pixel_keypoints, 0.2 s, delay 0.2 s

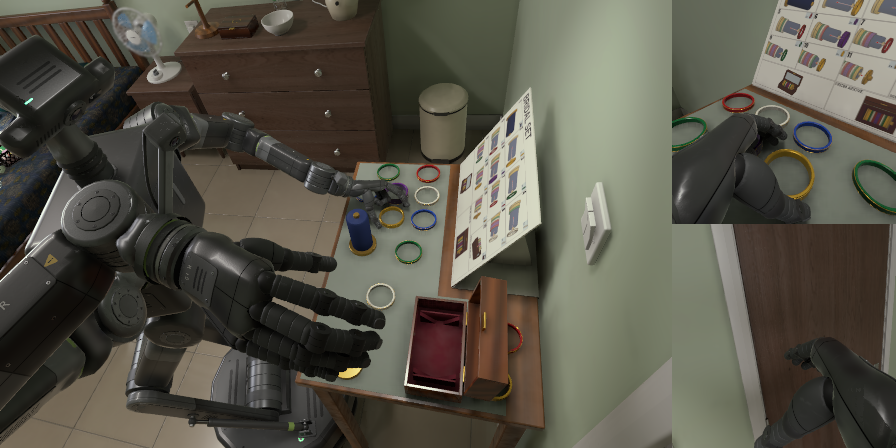R 7 59 372, 91 18 36, 29 32 -90, 96, tips 15 -12 123, 21 106 124, 4 106 125, -13 107 122, -28 104 102. L 153 -29 1166, 58 80 17, -77 60 -20, 84, tips 15 3 125, 23 -96 126, 6 -97 125, -10 -40 66, -21 -39 60. Camera 915, -18 -62 -76

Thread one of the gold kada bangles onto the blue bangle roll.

R368568500 L530430500542498501566469499t500493500i500507500m500505500r500499500l500500500
